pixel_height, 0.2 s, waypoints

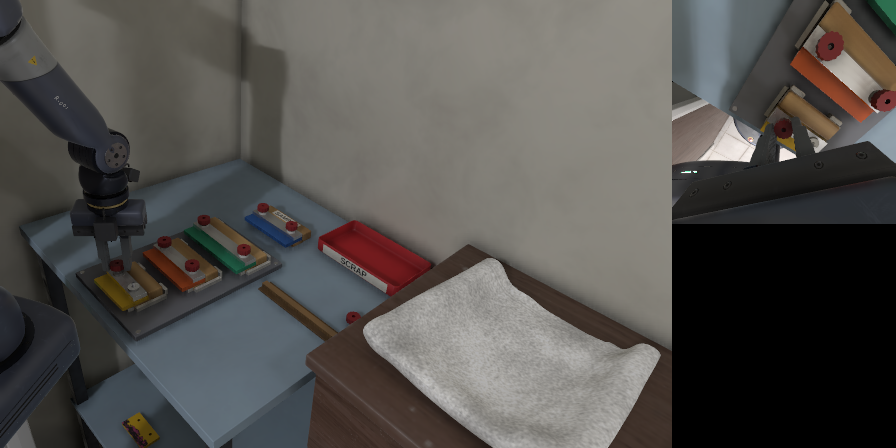R -332 592 743, 0 100 0, 99 0 17, 24. Camera 652, 6 53 84, 99 -10 0

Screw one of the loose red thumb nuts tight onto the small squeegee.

R117262059500556500476
